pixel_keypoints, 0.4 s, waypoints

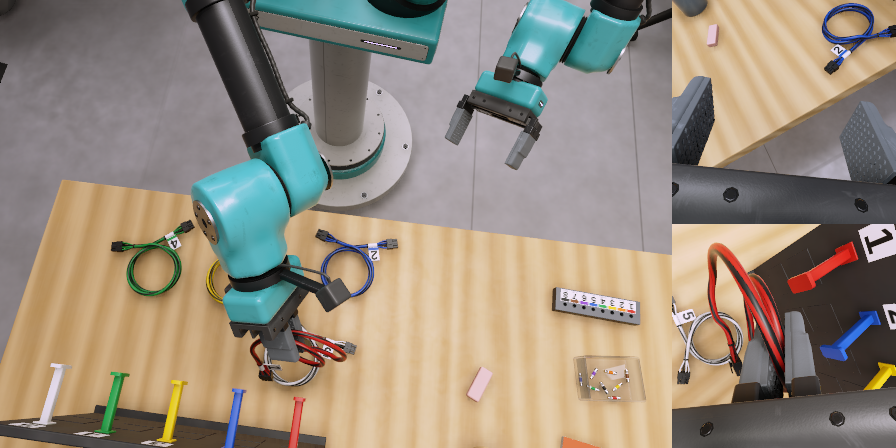R -61 149 603, 23 88 41, -39 47 -79, 6. L 225 -118 758, -42 89 17, -71 -44 55, 94. Camera 868, 0 -32 -95

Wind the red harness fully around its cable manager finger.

R400674469436781469427803475
